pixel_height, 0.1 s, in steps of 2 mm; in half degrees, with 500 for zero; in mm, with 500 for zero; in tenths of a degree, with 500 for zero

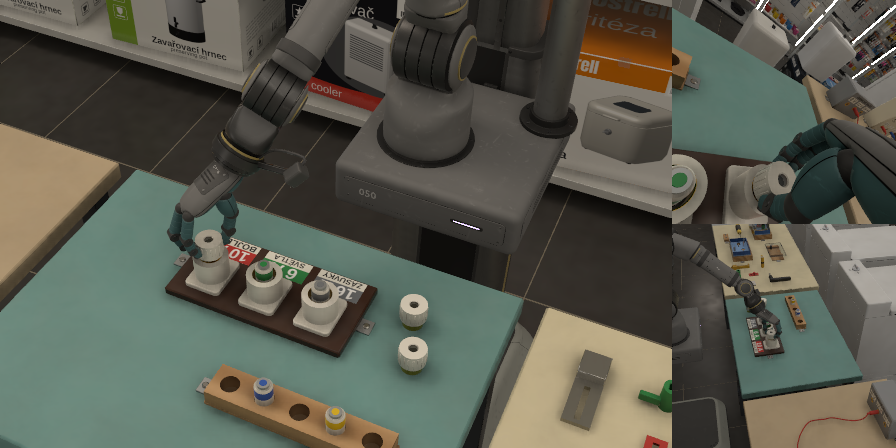R -156 851 849, 1 100 -1, -89 0 -45, 26, tips 11 20 104, 18 58 105, 3 59 105. Base. Camera 1775, 0 69 72, 100 0 0

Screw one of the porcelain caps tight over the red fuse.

R207242462501550501485t504520494i499485495m501491498 B500500500
